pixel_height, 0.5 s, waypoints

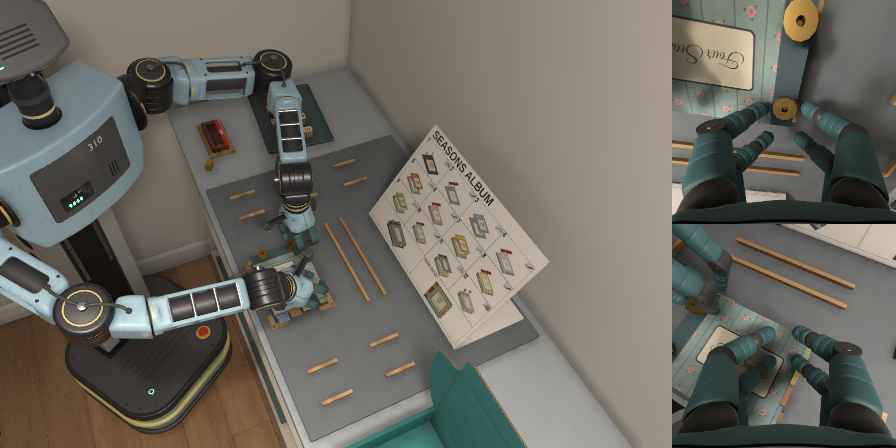R -14 1059 639, 40 77 50, 79 0 -61, 17, tips 19 -16 131, 19 17 131, -19 16 131, -19 -17 131. L -51 1069 773, 0 100 0, -55 0 84, 34, tips 19 25 131, 19 -25 131, -19 -19 130, -19 20 130. Base. Camera 1132, 3 79 61, 100 -4 0

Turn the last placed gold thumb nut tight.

R310286067500500500501t500500500i500500500m500500500r500496502 L294237063500442500499t500500500i500500500m500495502r500504502 B500500500
